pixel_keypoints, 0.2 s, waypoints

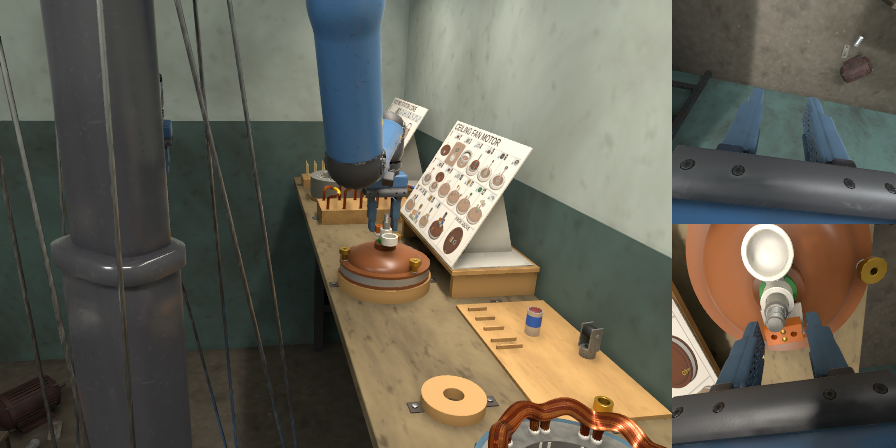R 109 2 1226, -2 95 32, -99 3 -16, 43. L -449 -137 1312, -7 84 54, -98 4 -19, 40. Base. Camera 515, 2 -95 -32

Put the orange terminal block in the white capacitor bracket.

R548425500559499500531501500 L314349500307417500332417500 B500500500
